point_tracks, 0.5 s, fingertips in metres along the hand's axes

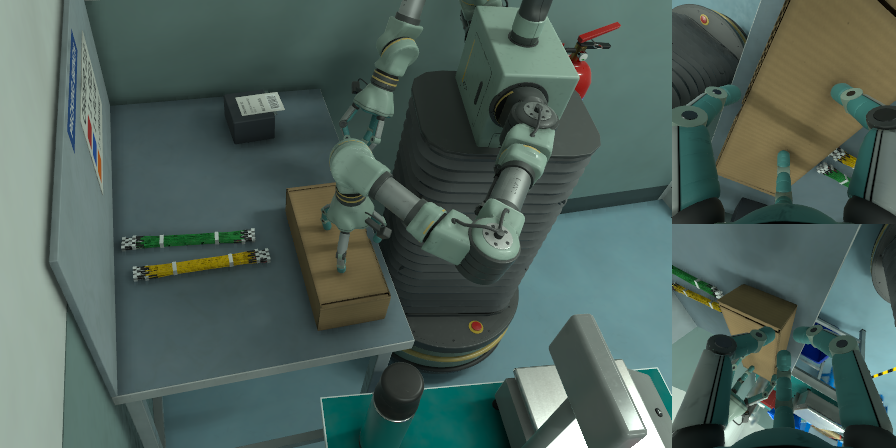R 49 -179 1385, -36 86 36, 93 32 18, 24, tips 0 -20 147, 17 10 147, -18 10 146. L 28 40 1250, 0 63 78, -27 75 -60, 110, tips 0 64 147, 52 -30 147, -57 -34 146. Base. Camera 1077, 9 -64 -76
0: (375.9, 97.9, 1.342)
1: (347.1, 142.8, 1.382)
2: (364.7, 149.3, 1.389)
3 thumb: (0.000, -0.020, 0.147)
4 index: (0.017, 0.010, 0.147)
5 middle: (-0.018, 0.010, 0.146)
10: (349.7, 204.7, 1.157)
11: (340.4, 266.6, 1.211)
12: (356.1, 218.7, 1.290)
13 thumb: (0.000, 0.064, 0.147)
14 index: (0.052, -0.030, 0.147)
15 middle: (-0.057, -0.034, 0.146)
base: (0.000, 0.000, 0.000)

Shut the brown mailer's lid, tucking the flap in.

0: (375.9, 97.8, 1.342)
1: (347.1, 142.7, 1.382)
2: (364.7, 149.2, 1.389)
3 thumb: (0.000, -0.020, 0.146)
4 index: (0.018, 0.011, 0.146)
10: (348.4, 208.1, 1.163)
11: (341.9, 266.3, 1.223)
12: (355.4, 224.0, 1.291)
13 thumb: (0.000, 0.058, 0.147)
14 index: (0.048, -0.027, 0.147)
15 middle: (-0.048, -0.028, 0.147)
